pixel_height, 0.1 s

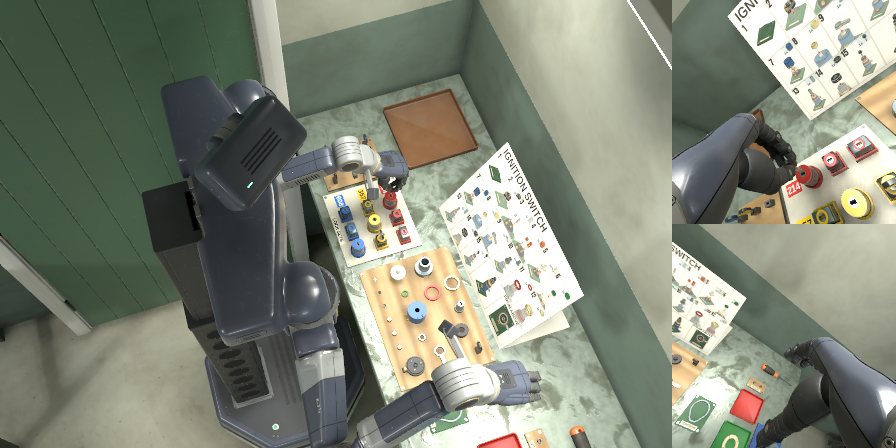R 271 1393 338, 0 100 0, 96 0 29, 96, tips 15 -12 123, 21 106 124, 4 106 125, -13 107 122, -28 104 102. L 111 1712 938, 2 100 1, -95 2 -32, 1, tips 15 -37 124, 23 -53 126, 6 -54 125, -10 -42 56, -22 -41 51. Base. Camera 1838, -2 90 44, 100 2 0

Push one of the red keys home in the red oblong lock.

R496385445500500500500 L399203125500500499499t501490496i499507497m500505498r499499500l500500500 B500500500
